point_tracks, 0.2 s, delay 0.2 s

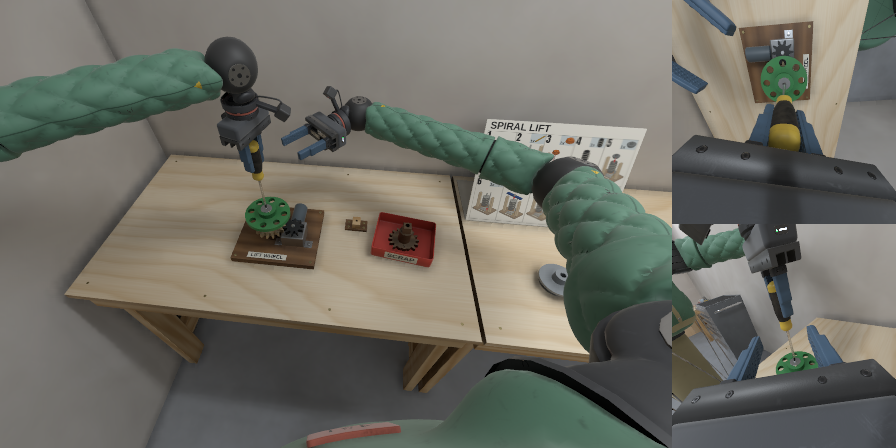R -101 -187 737, -78 52 -35, -62 -60 51, 62. L -186 -141 687, -2 64 77, -40 70 -59, 29. Base. Head -18 49. Camera 722, 0 -65 -76
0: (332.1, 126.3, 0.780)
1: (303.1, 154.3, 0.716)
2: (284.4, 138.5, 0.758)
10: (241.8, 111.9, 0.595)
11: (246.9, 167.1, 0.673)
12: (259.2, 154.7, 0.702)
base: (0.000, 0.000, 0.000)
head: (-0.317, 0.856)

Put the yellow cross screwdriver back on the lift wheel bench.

0: (332.1, 126.3, 0.781)
1: (303.2, 154.3, 0.717)
2: (284.4, 138.5, 0.759)
10: (241.8, 108.3, 0.590)
11: (250.1, 160.6, 0.676)
12: (255.5, 155.6, 0.688)
head: (-0.314, 0.854)
